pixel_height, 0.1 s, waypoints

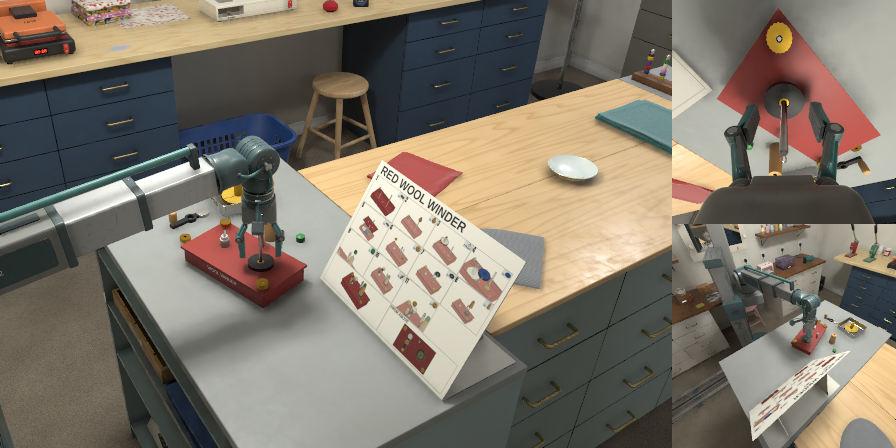R -132 900 1225, 0 100 0, -99 0 -11, 64. Base. Camera 986, 2 56 83, 100 -4 0

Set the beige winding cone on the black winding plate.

R261231117500491500486 B500500500
